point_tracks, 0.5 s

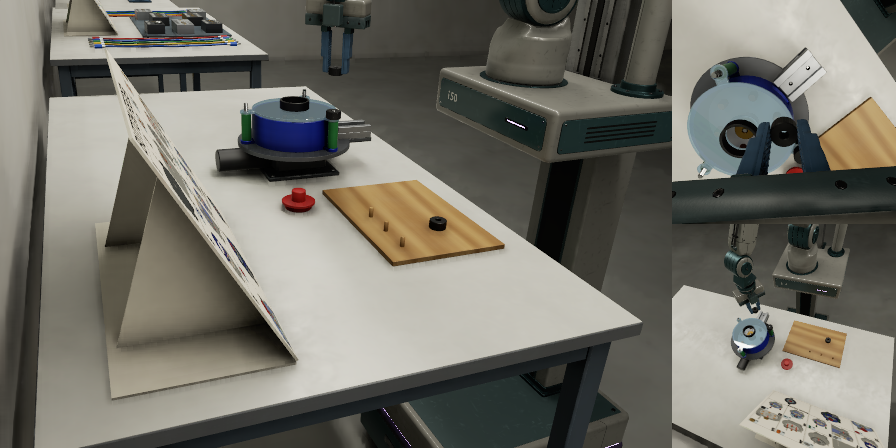R 0 -296 1193, -4 91 42, 96 16 -24, 25. Base. Camera 431, 4 -91 -42
0: (338.0, -2.6, 1.143)
1: (323.5, 63.9, 1.199)
2: (346.7, 66.3, 1.188)
base: (0.000, 0.000, 0.000)

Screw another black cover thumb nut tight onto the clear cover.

0: (319.7, -8.2, 1.181)
1: (312.8, 57.8, 1.228)
2: (322.4, 57.3, 1.236)
